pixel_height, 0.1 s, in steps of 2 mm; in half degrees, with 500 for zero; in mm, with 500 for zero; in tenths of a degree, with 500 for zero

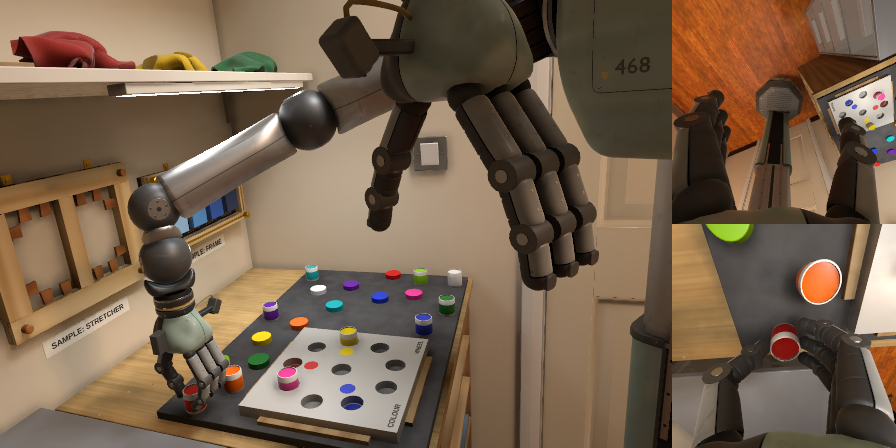R -281 447 666, 0 100 -1, 93 0 -36, 31, tips 0 -24 144, 23 24 146, 0 25 147, -23 24 146. L 71 93 302, 0 100 0, -60 0 80, 126, tips 0 76 145, 23 -74 147, 0 -74 147, -23 -74 147. Base. Camera 1357, -3 27 96, 100 9 0

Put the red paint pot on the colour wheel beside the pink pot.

R191388456500500500485t500506498i500497499m500495499r500497499 L453226632500500500500 B500500500
